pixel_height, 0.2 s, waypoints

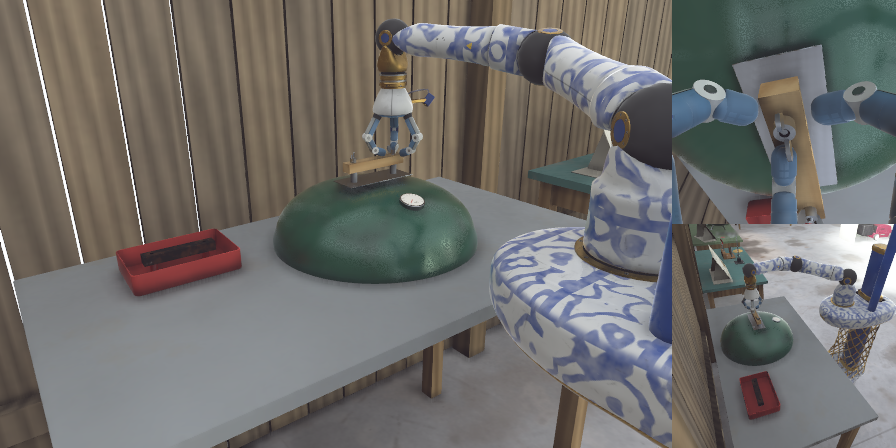R 120 291 1191, 0 100 0, -16 0 -99, 37, tips 0 -26 133, 23 14 133, -22 13 133. Base. Camera 481, -1 36 93, 100 3 0

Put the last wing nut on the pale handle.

R392154190500445500501t500500500i501500499m500500500 B500500500
